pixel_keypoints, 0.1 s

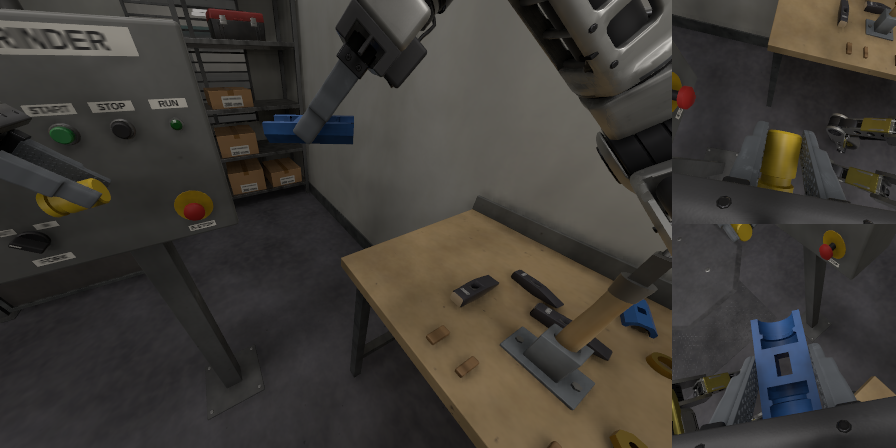R -25 -110 243, -63 61 48, 7 -57 82, 46. L -292 -42 265, 57 46 68, 45 51 -73, 31. Base. Head -12 35. Camera 459, 0 -82 -58

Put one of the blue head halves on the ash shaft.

R560165495473355515480339481 L102323496250451542256441458 B504500434 E501500
